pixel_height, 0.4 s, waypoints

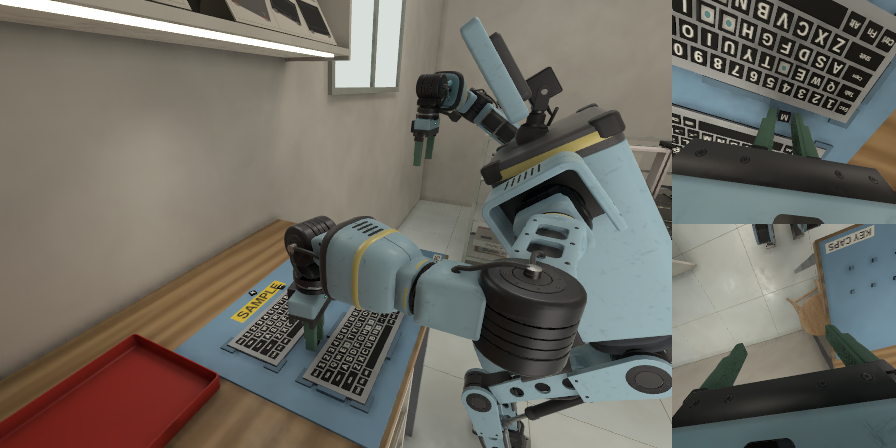R 277 211 1009, 0 100 0, -51 0 -86, 110. L -36 443 473, 0 100 0, -33 0 -95, 22. Base. Camera 462, 0 40 92, 100 -1 0

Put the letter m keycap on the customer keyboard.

L314338017500500500496 B500500500
